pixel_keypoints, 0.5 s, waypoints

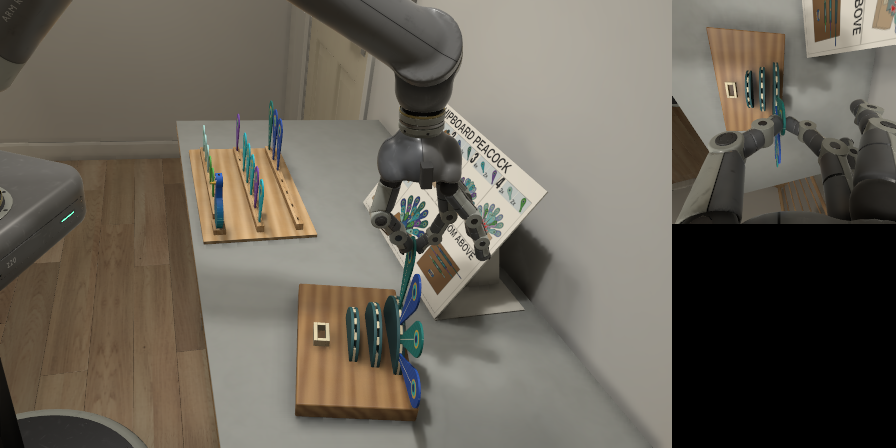R 115 23 860, 2 84 54, 100 -4 2, 0, tips 0 -13 175, 30 95 176, 0 9 178, -30 95 176. Base. Camera 694, 11 -84 -53

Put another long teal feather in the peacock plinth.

R580409497565519497587517497t500494500i500515492m500508500r500514493 B500500500
